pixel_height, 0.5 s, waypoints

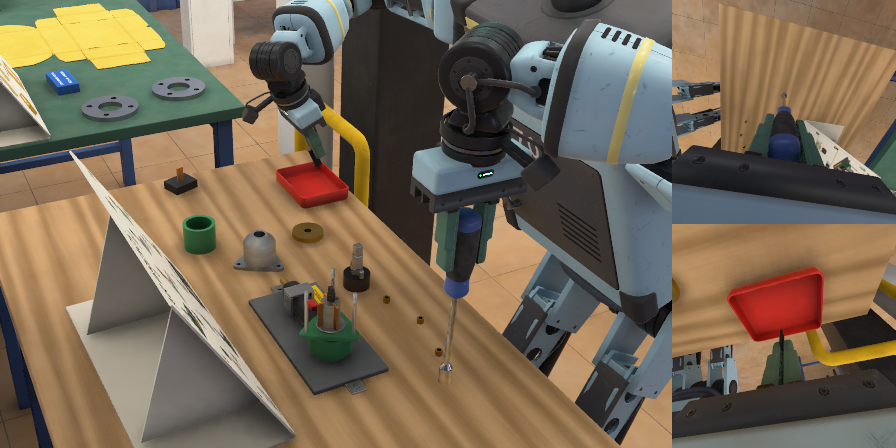R -20 762 1542, 36 91 18, -45 0 89, 2. L 142 515 802, -1 100 0, -90 -1 -44, 29. Base. Camera 849, 1 51 86, 100 -2 0

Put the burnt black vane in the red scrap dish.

R314168044500500500517 L460251335500500500471 B501500500
